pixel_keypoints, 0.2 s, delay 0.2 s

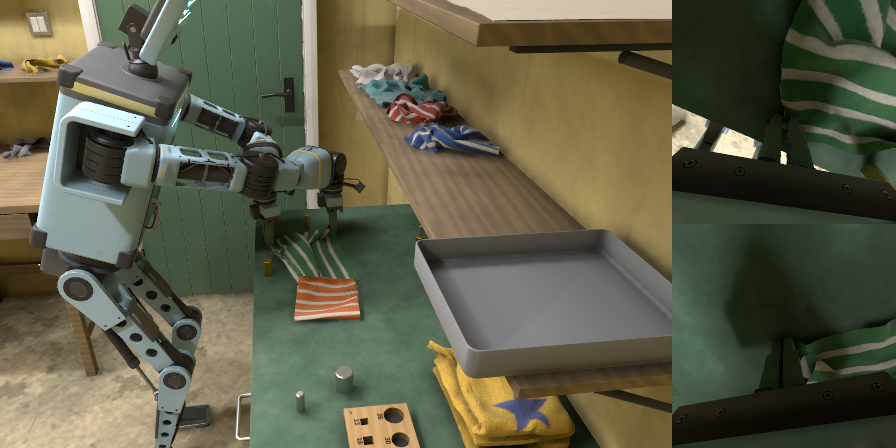R -9 9 1660, 2 90 44, 16 43 -89, 2. L -197 46 1589, 3 92 40, 44 35 -83, 8. Base. Camera 1600, 0 -88 -47

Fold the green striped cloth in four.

R496449499497502496497505501 L429465499434523501432520496 B500500500
